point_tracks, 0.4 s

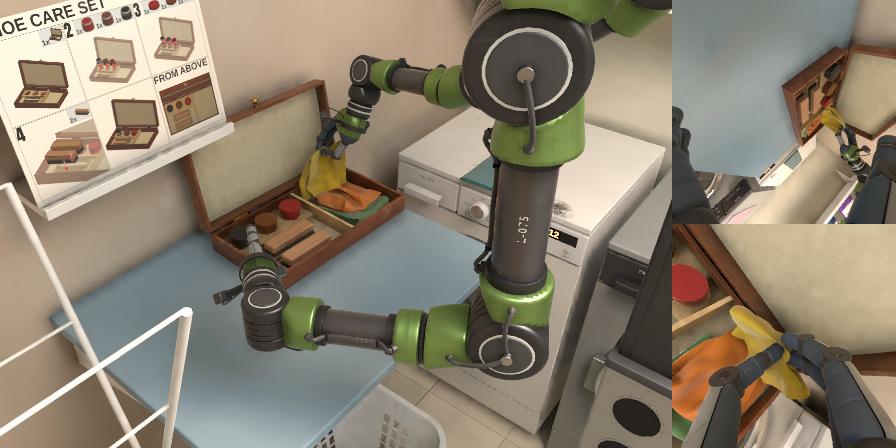R -29 -188 1615, -54 41 73, -18 -91 38, 0, tips 0 -8 144, 12 5 147, -12 8 145. L -121 109 1187, 2 16 99, -33 -93 16, 126, tips 0 103 127, 12 -101 129, -12 -100 130. Base. Camera 1815, -1 -81 -59
0: (350.3, 122.3, 1.528)
1: (324.1, 151.1, 1.612)
2: (322.8, 144.2, 1.619)
3: (0.000, -0.008, 0.144)
4: (0.012, 0.005, 0.147)
5: (-0.012, 0.008, 0.145)
10: (260.5, 277.4, 1.069)
11: (256.4, 245.2, 1.199)
12: (281.8, 320.4, 1.176)
13: (0.000, 0.103, 0.127)
14: (0.012, -0.101, 0.129)
15: (-0.012, -0.100, 0.130)
base: (0.000, 0.000, 0.000)

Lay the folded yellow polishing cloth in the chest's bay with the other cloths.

0: (355.6, 129.0, 1.525)
1: (329.4, 157.8, 1.610)
2: (327.9, 150.8, 1.617)
3: (0.000, 0.005, 0.138)
4: (0.012, -0.009, 0.140)
5: (-0.012, 0.000, 0.142)
10: (260.4, 277.4, 1.069)
11: (256.4, 245.2, 1.199)
12: (281.7, 320.4, 1.176)
13: (0.000, 0.103, 0.126)
14: (0.012, -0.102, 0.128)
15: (-0.012, -0.103, 0.128)
